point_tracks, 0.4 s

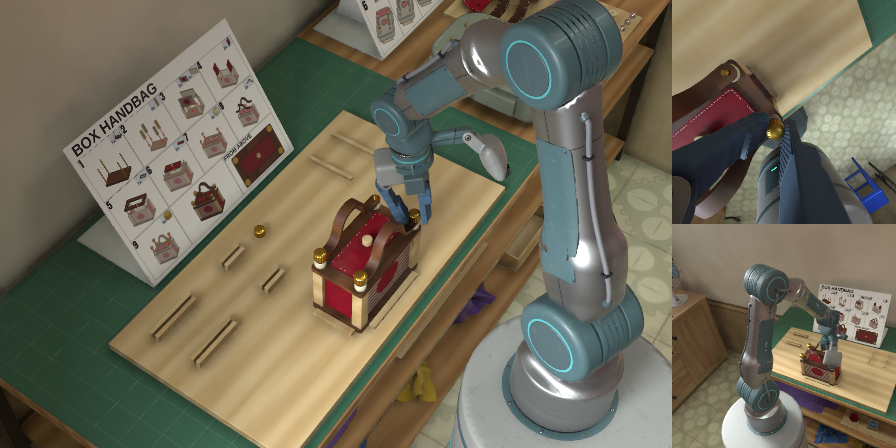R 143 -18 1639, 17 63 76, 99 -12 -12, 20. Camera 1404, 0 -65 -76
0: (412.0, 164.3, 1.548)
1: (407.8, 213.9, 1.641)
2: (431.5, 211.0, 1.636)

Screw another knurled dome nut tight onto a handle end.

0: (412.7, 162.1, 1.552)
1: (413.2, 213.5, 1.641)
2: (423.4, 217.3, 1.631)
